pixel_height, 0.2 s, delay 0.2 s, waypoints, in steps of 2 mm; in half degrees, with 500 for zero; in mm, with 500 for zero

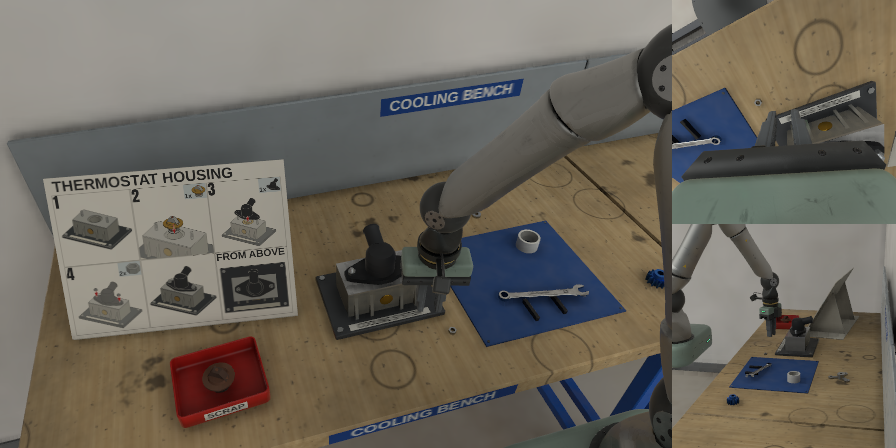R 159 726 613, 0 100 1, -100 0 2, 20. Camera 1657, -1 66 75, 100 1 0

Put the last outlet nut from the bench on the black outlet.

R448307458500465500499
